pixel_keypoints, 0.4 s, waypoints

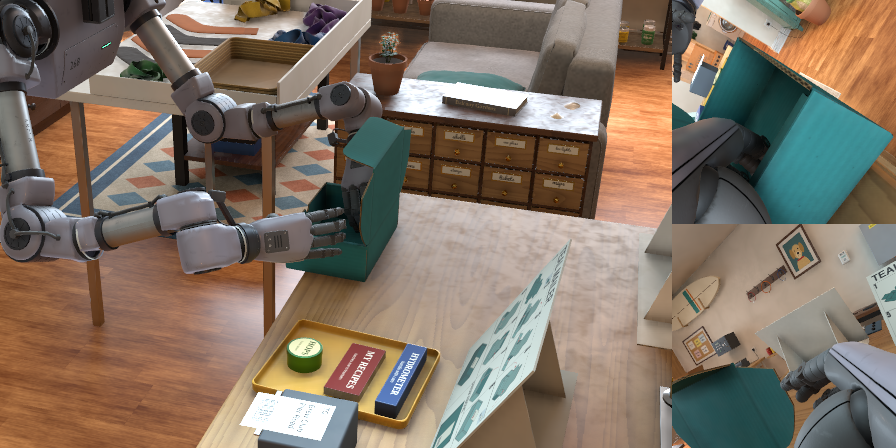R -50 -6 1711, 31 -12 94, 95 -7 -32, 96, tips 15 -12 123, 26 106 124, 5 106 125, -16 106 122, -40 102 103. L 65 -16 2037, 34 88 32, 37 -44 82, 72, tips 15 -3 124, 24 -90 125, 5 -91 125, -15 -91 122, -37 -91 108. Base. Camera 1781, 2 -89 -46

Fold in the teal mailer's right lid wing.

R482504507471492506535488508t500500500i500500500m500500500r500500500l500500500 L509416502538477504521511503t500500500i500499501m500500500r499500500l500500500 B500500500
